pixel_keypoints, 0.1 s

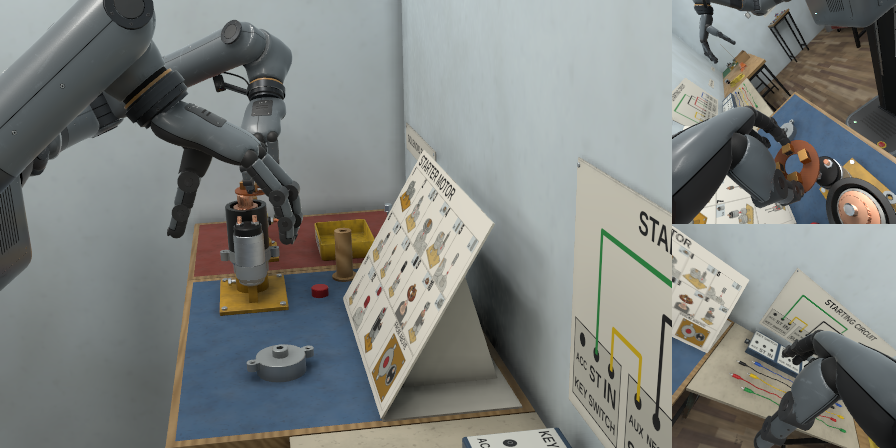R -106 1 913, 5 95 31, 100 -2 -7, 96, tips 17 -13 122, 29 106 124, 6 107 125, -18 107 121. L -132 -76 1497, 6 96 29, 6 -29 95, 32, tips 17 -13 124, 26 -78 125, 6 -45 63, -14 -43 57. Base. Camera 1461, -5 -95 -31

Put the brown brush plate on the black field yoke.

R387328500 L409309522418409516410416527t503487499i499511498m500500500r500500500 B500500500
